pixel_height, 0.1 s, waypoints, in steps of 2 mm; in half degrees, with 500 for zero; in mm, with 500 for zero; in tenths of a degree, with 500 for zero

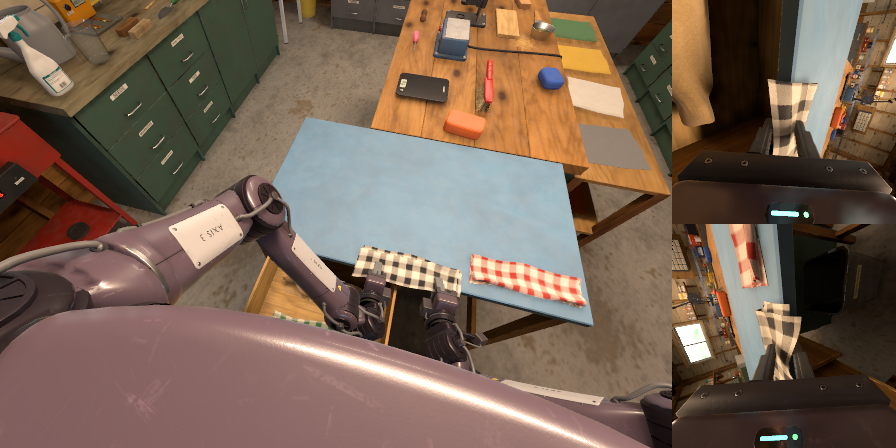R 273 732 239, 23 51 83, -14 86 -49, 24. L 114 742 286, 24 52 82, 14 -85 50, 31. Base. Camera 1617, 0 86 51, 100 0 0

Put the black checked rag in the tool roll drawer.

R436285445501500499491 L376269444503498501490 B500501500
